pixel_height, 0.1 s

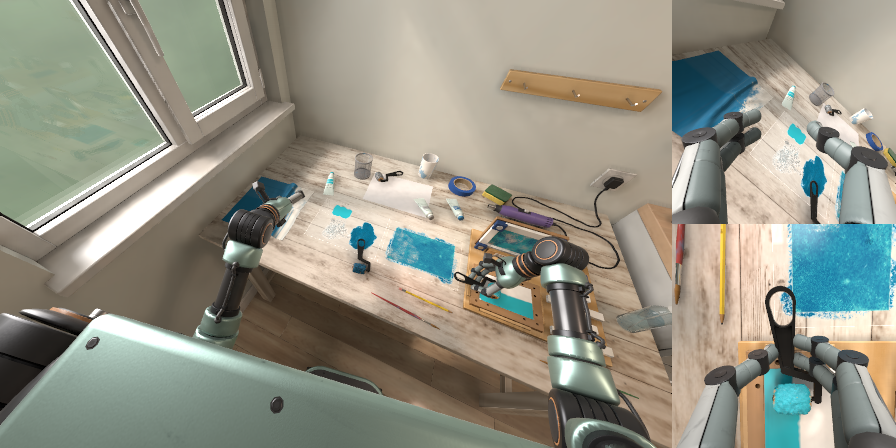R 435 663 284, -28 95 13, 37 -2 93, 13, tips 0 -14 145, 12 17 145, -12 16 146. L -142 492 484, 15 49 86, 89 -45 9, 50, tips 0 34 145, 12 -33 146, -12 -33 147. Base. Head 14 52. Camera 726, 0 79 61, 100 0 0

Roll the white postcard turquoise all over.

R467279063500500501487t500529484i500476488m500478491 L289197234500500500501t500501500i500499500m500500500 B500500500
